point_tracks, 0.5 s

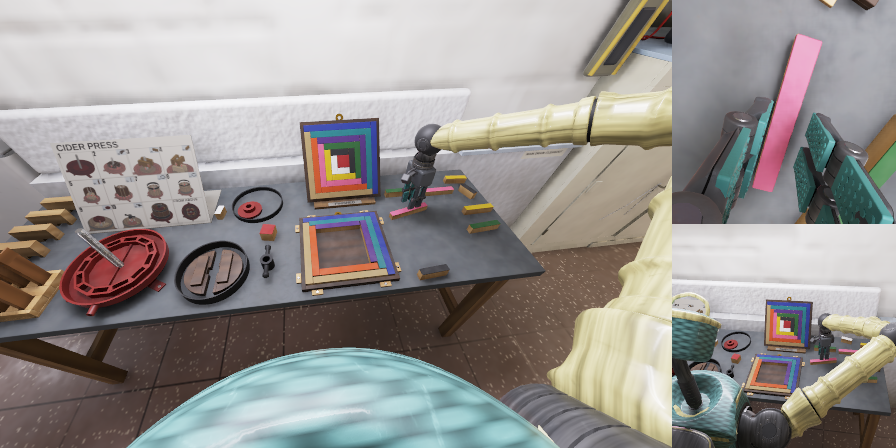R 272 -86 860, 0 68 73, -36 -68 64, 30. Base. Camera 1347, 0 -68 -73
0: (419.3, 171.0, 0.773)
1: (414.5, 203.5, 0.844)
2: (406.7, 194.8, 0.876)
base: (0.000, 0.000, 0.000)

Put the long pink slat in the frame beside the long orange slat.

0: (418.7, 171.9, 0.775)
1: (414.2, 204.2, 0.847)
2: (406.4, 195.5, 0.879)
